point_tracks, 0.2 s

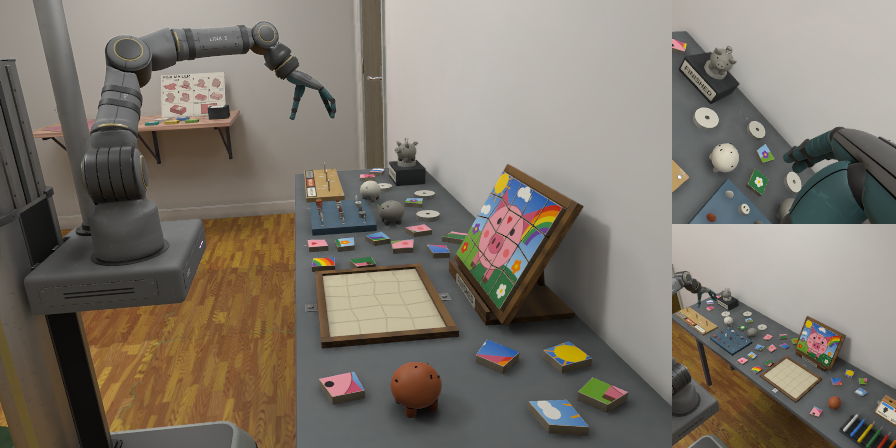R -60 -276 1305, 5 94 33, 99 -8 7, 81, tips 13 -10 103, 18 89 104, 3 90 105. Base. Camera 420, -5 -94 -33
0: (307.9, 64.3, 1.265)
1: (291.3, 115.1, 1.302)
2: (331.0, 112.5, 1.308)
3: (0.013, -0.010, 0.103)
4: (0.018, 0.089, 0.104)
5: (0.003, 0.090, 0.105)
base: (0.000, 0.000, 0.000)

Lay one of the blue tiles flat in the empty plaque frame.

0: (308.0, 64.9, 1.266)
1: (291.4, 115.6, 1.303)
2: (331.0, 113.1, 1.309)
